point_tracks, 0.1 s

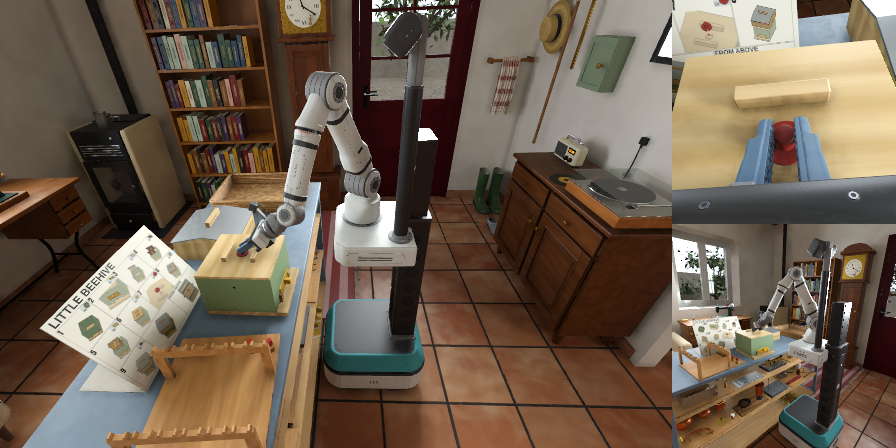R -311 78 1041, -78 48 39, 8 -55 83, 16. Base. Camera 1647, -4 -83 -55
0: (266.4, 229.4, 0.994)
1: (239.5, 250.0, 1.026)
2: (243.0, 243.3, 1.056)
base: (0.000, 0.000, 0.000)

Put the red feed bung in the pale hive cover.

0: (266.5, 230.2, 0.996)
1: (240.4, 249.2, 1.035)
2: (242.4, 245.5, 1.051)
